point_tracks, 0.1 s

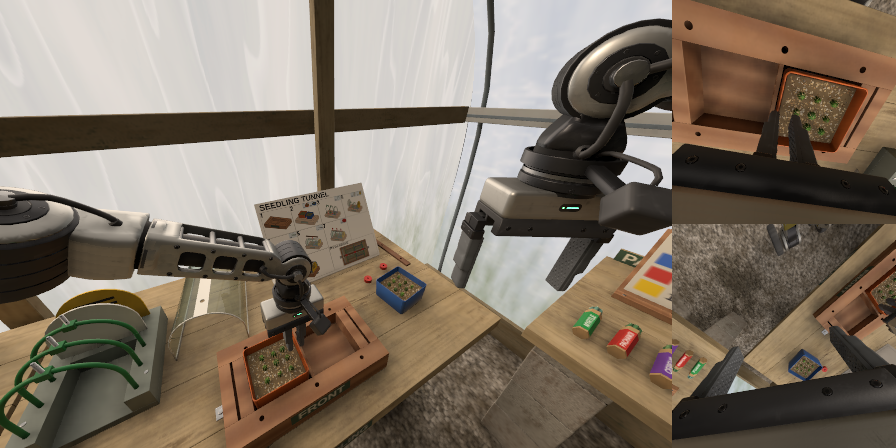R 216 66 279, 0 87 49, -100 -2 3, 110. L -88 250 478, -5 89 46, -87 19 -46, 14. Base. Head -10 29. Camera 557, 0 -87 -49
0: (554.9, 184.0, 0.220)
1: (562.2, 277.7, 0.277)
2: (455.3, 274.8, 0.281)
10: (291.6, 299.2, 0.423)
11: (286.4, 343.6, 0.471)
12: (301.4, 336.8, 0.486)
base: (0.000, 0.000, 0.000)
head: (-0.167, 0.509)

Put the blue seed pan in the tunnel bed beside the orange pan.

0: (587.0, 203.8, 0.215)
1: (575.7, 299.4, 0.266)
2: (492.2, 287.9, 0.282)
10: (273.5, 293.2, 0.406)
11: (270.6, 340.0, 0.453)
12: (286.7, 333.0, 0.469)
